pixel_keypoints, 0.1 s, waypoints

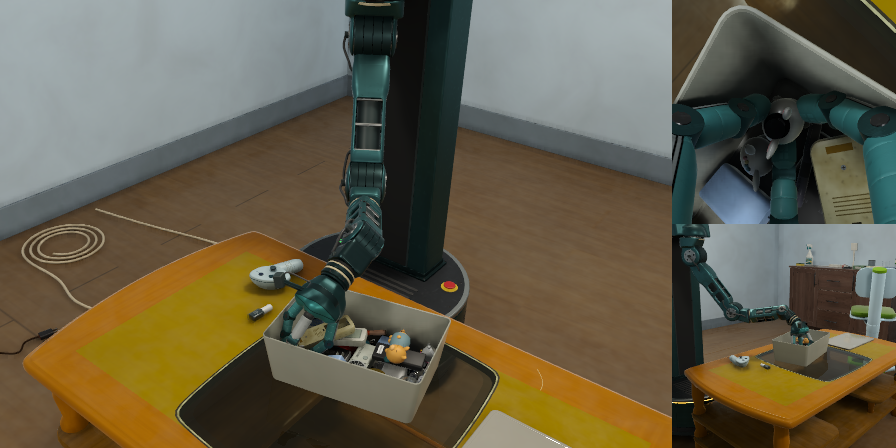R -80 238 1286, -48 84 24, 30 -11 95, 23, tips 0 -19 152, 16 9 152, -18 11 152. Camera 905, 2 -87 -50

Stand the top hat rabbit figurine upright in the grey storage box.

R486618507455697513460691502t501509496i488489492m510494496
